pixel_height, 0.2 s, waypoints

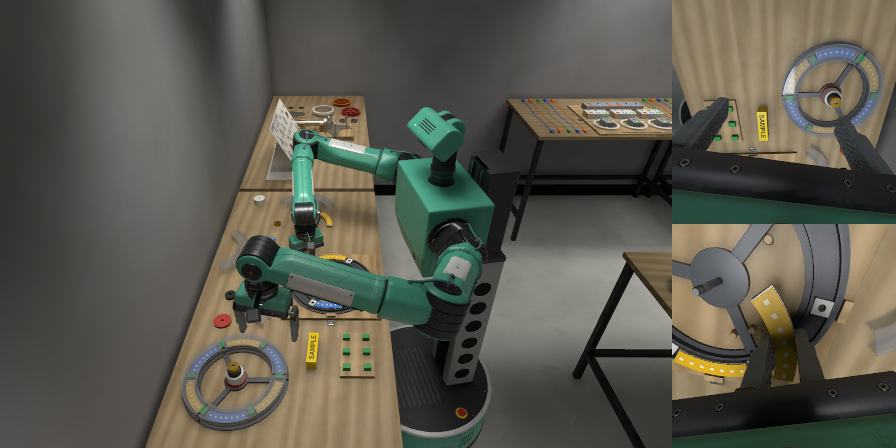R -108 1020 1203, 1 100 1, -91 1 -40, 23. L -156 765 670, 0 100 0, -98 0 22, 110. Base. Camera 1104, 0 58 82, 100 1 0

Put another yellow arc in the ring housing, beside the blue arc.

R299280075499490501477 L268329339 B500500500
